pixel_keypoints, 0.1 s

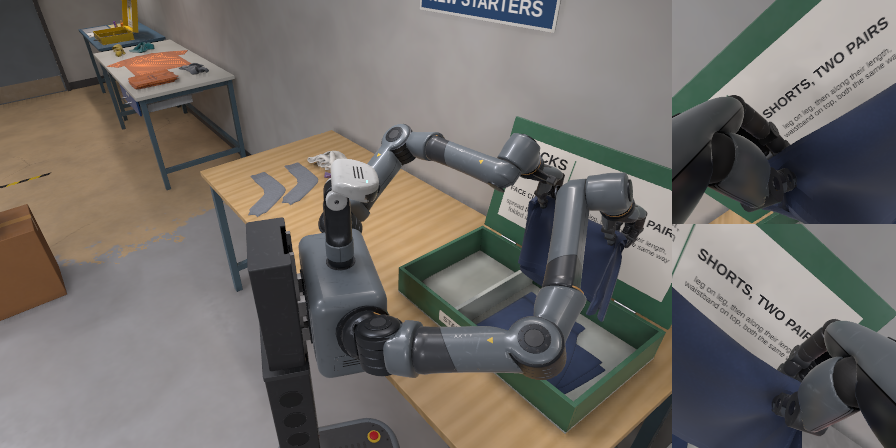R 646 34 1096, 14 78 61, 82 -43 36, 2, tips 15 42 122, 25 59 125, 6 62 126, -13 54 121. L 547 -55 1222, 16 78 61, -81 45 -36, 1, tips 16 -42 122, 25 -59 125, 6 -61 126, -13 -51 120. Base. Camera 1076, -6 -83 -56

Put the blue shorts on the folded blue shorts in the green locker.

R791457509778520510781516507t507535480i498475488m500485492r500499500 L719409508712468510716465507t507465480i498525488m500516493r501503498 B500500500
